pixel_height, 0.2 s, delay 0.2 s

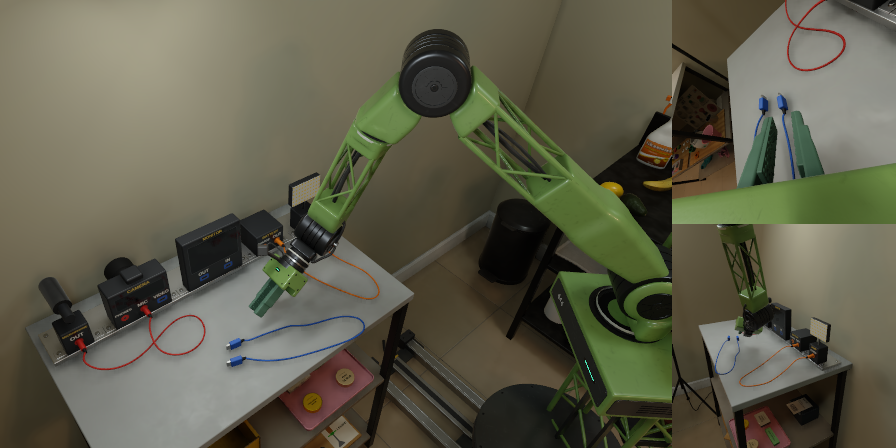R -121 939 764, -58 57 -58, -49 32 81, 20. Base. Camera 1000, 5 65 76, 100 -7 0

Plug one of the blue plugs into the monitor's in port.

R249321046497498503500
